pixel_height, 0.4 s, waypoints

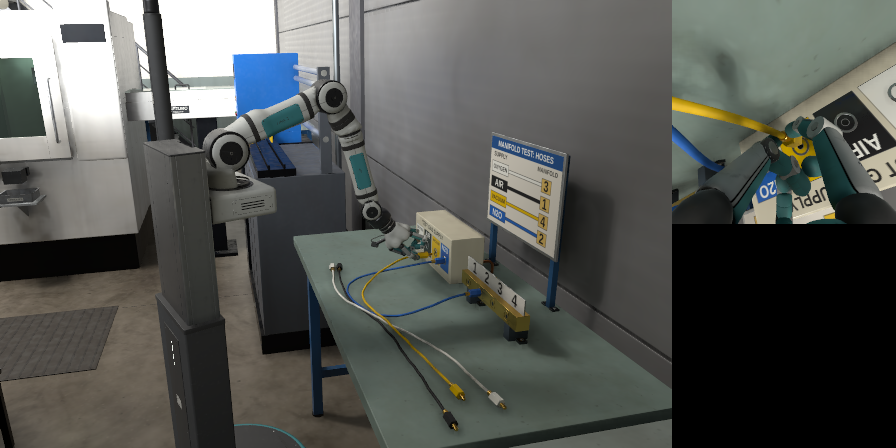R 269 713 1856, 65 74 13, 73 -67 16, 38, tips 0 28 100, 12 -1 145, 16 21 108, -16 22 108, -10 -2 143. Base. Camera 776, -1 30 95, 100 2 0

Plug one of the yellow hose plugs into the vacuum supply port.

R419252071t500500500i484502491m499500500r499500500l515502491
